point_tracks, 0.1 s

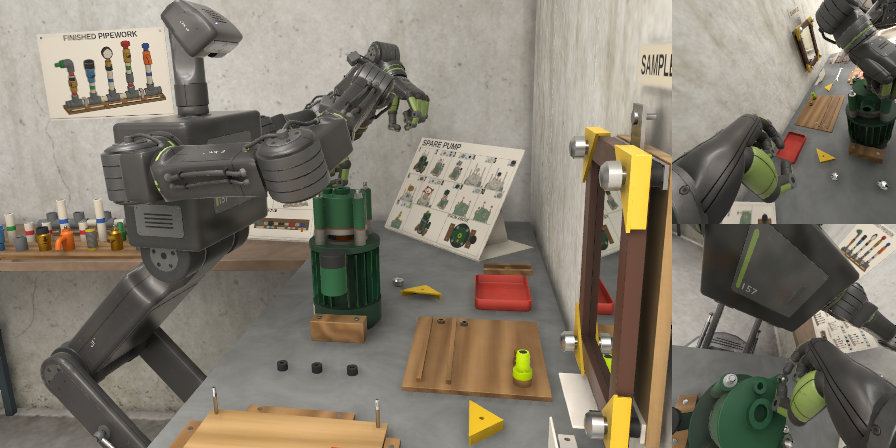R -15 -69 1180, 5 97 25, -74 -14 65, 6, tips 18 31 107, 18 62 108, 6 43 74, -10 40 66, -22 39 60. L 152 -206 1361, -4 100 1, -56 -3 83, 8, tips 18 -30 106, 18 -64 108, 6 -44 74, -10 -40 66, -22 -39 60. Base. Camera 487, -5 -97 -25
0: (324.4, 126.2, 1.149)
1: (332.5, 188.6, 1.171)
2: (322.7, 187.3, 1.188)
3: (0.018, 0.031, 0.107)
4: (0.018, 0.062, 0.108)
5: (0.006, 0.043, 0.074)
6: (-0.010, 0.040, 0.066)
7: (-0.022, 0.039, 0.060)
10: (404.5, 78.6, 1.359)
11: (398.1, 132.4, 1.373)
12: (406.3, 131.3, 1.349)
13: (0.018, -0.030, 0.106)
14: (0.018, -0.064, 0.108)
15: (0.006, -0.044, 0.074)
16: (-0.010, -0.040, 0.066)
17: (-0.022, -0.039, 0.060)
base: (0.000, 0.000, 0.000)

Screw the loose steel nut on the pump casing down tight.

0: (323.3, 126.2, 1.150)
1: (331.8, 187.9, 1.178)
2: (321.9, 187.9, 1.182)
3: (0.018, 0.036, 0.107)
4: (0.019, 0.057, 0.108)
5: (0.007, 0.044, 0.074)
7: (-0.021, 0.039, 0.060)
10: (404.5, 78.5, 1.359)
11: (398.1, 132.3, 1.373)
12: (406.4, 131.2, 1.349)
13: (0.018, -0.030, 0.107)
17: (-0.021, -0.039, 0.060)
